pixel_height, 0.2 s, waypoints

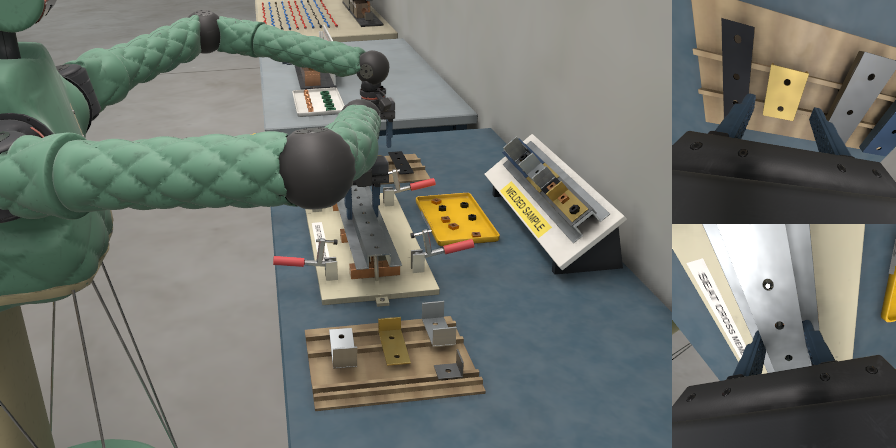R 32 670 1463, 0 100 -1, 99 0 11, 46. L 78 666 1899, 0 100 0, -99 0 -11, 71. Base. Camera 748, -2 43 90, 100 4 0

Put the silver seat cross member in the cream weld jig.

R362214071500500500490 L373143081 B500500500
